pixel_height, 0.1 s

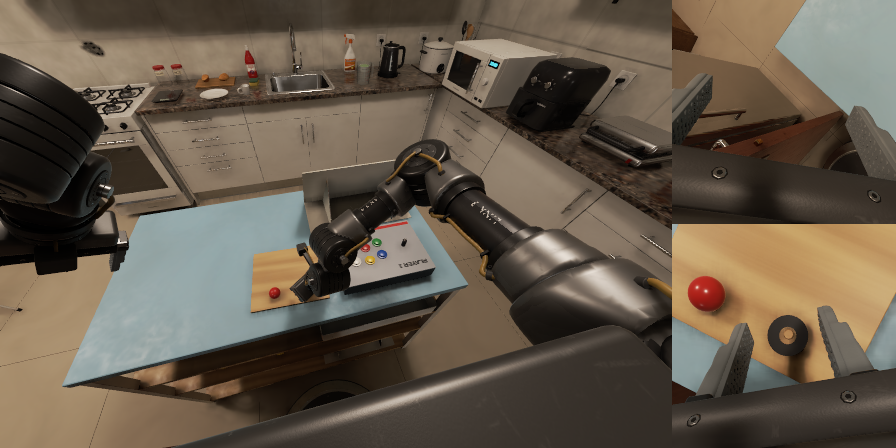R -99 618 312, -40 84 37, 66 -1 75, 54. L -417 300 169, -62 78 -8, 62 55 56, 110. Base. Camera 681, 0 75 66, 100 0 0

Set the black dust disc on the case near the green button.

R302282054500500500500 L058270381 B500500500
